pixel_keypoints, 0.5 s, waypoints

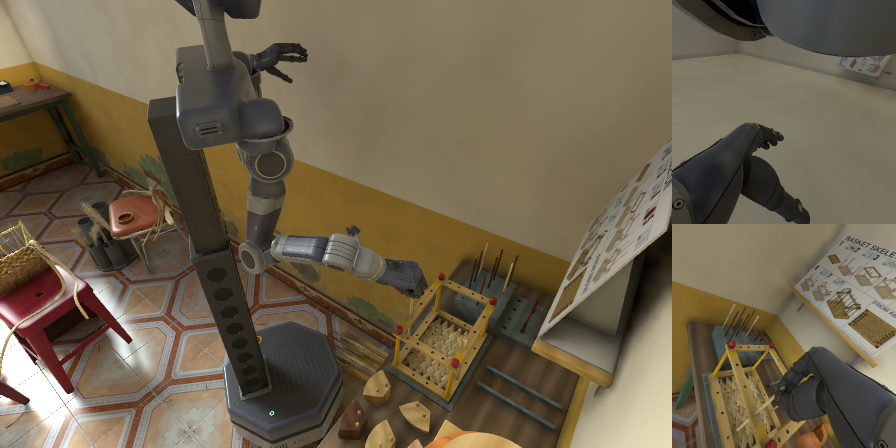R 183 167 946, 32 71 62, 94 -28 -17, 0, tips 16 42 122, 16 60 126, 5 50 122, -10 40 66, -21 39 60. L -133 -516 1287, 87 16 46, -49 32 81, 96, tips 15 12 123, 21 -106 124, 4 -106 125, -13 -107 122, -28 -104 102. Base. Camera 980, -5 -79 -62

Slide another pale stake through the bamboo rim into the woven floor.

R561572530566618528577614526t501503499i501499500m499499500r500500500l500500500 L425250500 B500501500
